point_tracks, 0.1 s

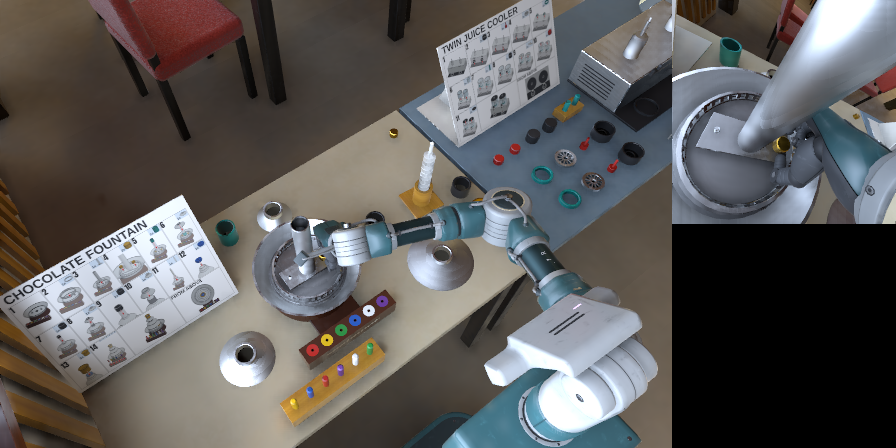R -27 74 1271, -4 56 83, -35 -78 51, 21, tips 17 22 107, 17 72 107, 6 43 74, -10 40 65, -22 39 59. Base. Camera 1222, -3 -51 -86
0: (325.1, 226.3, 1.171)
1: (326.6, 260.8, 1.260)
2: (320.9, 247.1, 1.281)
3: (0.017, 0.022, 0.107)
4: (0.017, 0.072, 0.107)
5: (0.006, 0.043, 0.074)
6: (-0.010, 0.040, 0.065)
7: (-0.022, 0.039, 0.059)
base: (0.000, 0.000, 0.000)

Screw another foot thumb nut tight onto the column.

0: (331.2, 219.2, 1.157)
1: (332.5, 254.7, 1.246)
2: (326.6, 240.9, 1.267)
3: (0.016, 0.022, 0.106)
6: (-0.010, 0.041, 0.065)
